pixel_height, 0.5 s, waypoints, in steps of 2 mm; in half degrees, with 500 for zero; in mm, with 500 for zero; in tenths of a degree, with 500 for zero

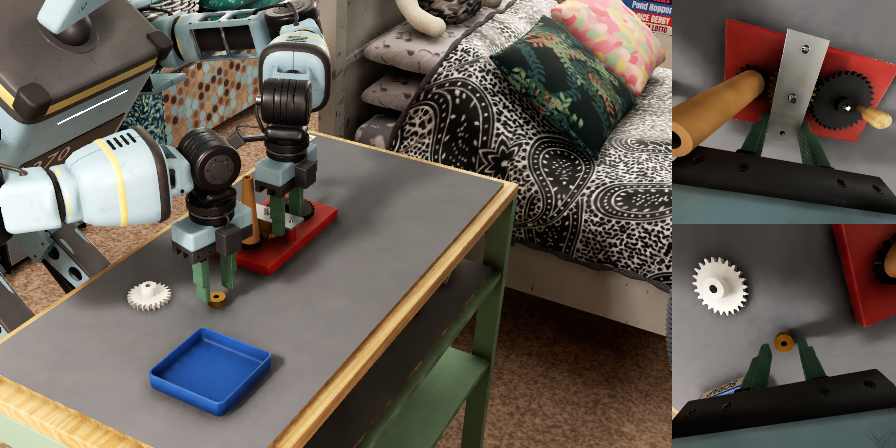R -162 748 1091, 0 100 0, 68 0 73, 36. L -65 731 1258, -1 100 1, 50 0 87, 39. Base. Camera 1592, 1 50 86, 100 -2 0

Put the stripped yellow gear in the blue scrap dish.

R213250453500532500500 L286219431500500500490 B500500500
